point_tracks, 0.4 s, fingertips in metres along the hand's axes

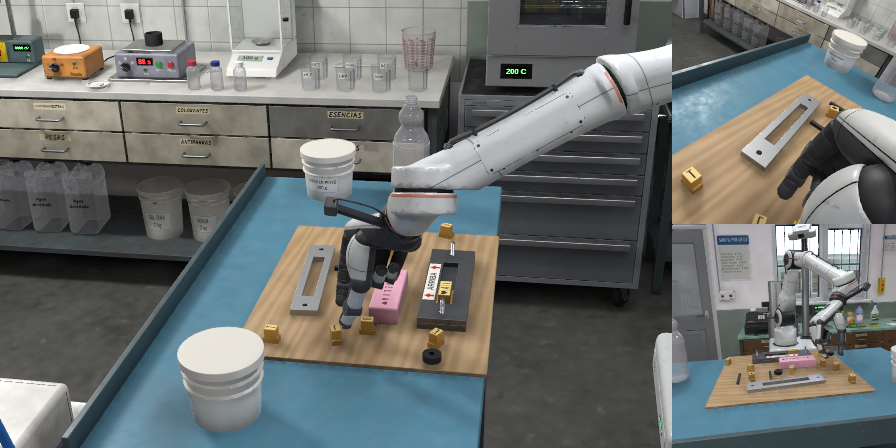R 14 127 1434, -26 89 37, -11 -41 91, 24, tips 21 35 176, 21 99 178, 9 62 105, -14 57 94, -31 55 84. Base. Camera 795, -4 -90 -43
0: (365.4, 236.0, 1.390)
1: (346.0, 311.6, 1.414)
2: (342.6, 297.7, 1.454)
3 thumb: (0.021, 0.035, 0.176)
4 index: (0.021, 0.099, 0.178)
5 middle: (0.009, 0.062, 0.105)
6 ring: (-0.014, 0.057, 0.094)
7 little: (-0.031, 0.055, 0.084)
base: (0.000, 0.000, 0.000)

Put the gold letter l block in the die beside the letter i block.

0: (361.1, 242.8, 1.390)
1: (340.5, 318.3, 1.413)
2: (335.1, 304.1, 1.452)
4 index: (0.021, 0.098, 0.178)
7 little: (-0.030, 0.055, 0.084)
